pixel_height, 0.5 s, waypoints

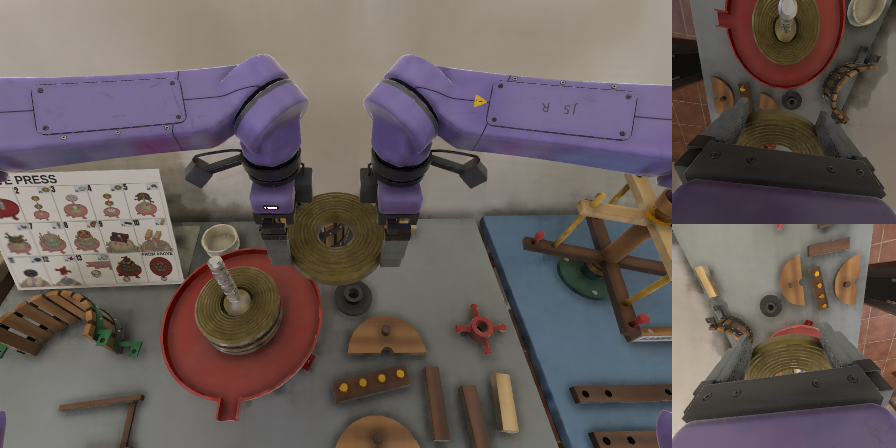R 79 392 295, 2 100 0, 0 0 -100, 94. L -77 392 296, -1 100 0, 0 0 100, 94. Base. Head 0 52. Camera 761, 0 79 62, 100 0 0

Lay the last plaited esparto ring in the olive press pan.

R386229369501500502500 L289228370500500498500 B497500513 E500499
